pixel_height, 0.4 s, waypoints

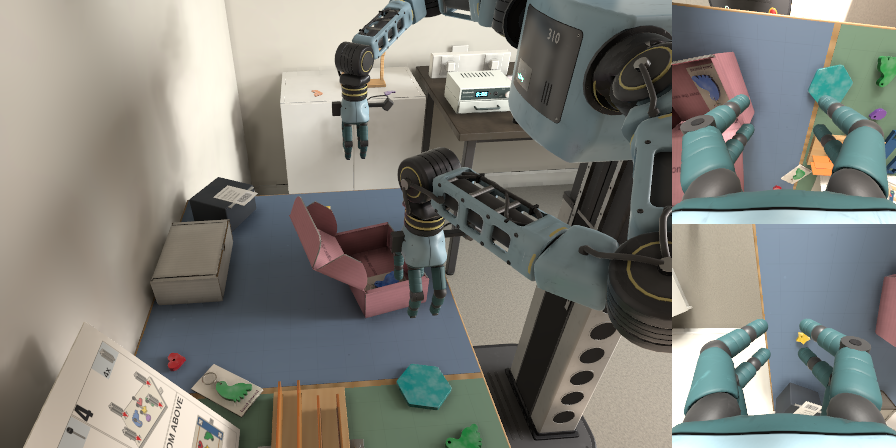R 34 539 1056, 0 100 0, 7 0 -100, 32, tips 19 -24 131, 19 24 131, -19 24 131, -19 -24 131. L 121 554 572, -1 100 1, 15 1 -99, 71, tips 18 44 132, 19 -44 131, -19 -43 131, -19 43 131. Base. Camera 690, -1 59 81, 100 2 0

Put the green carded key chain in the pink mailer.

R353148151500500500501t500501500i500500500m500500500r500500500 L390320153499509499501t500500500i500500500m500500500r500500500 B500500500
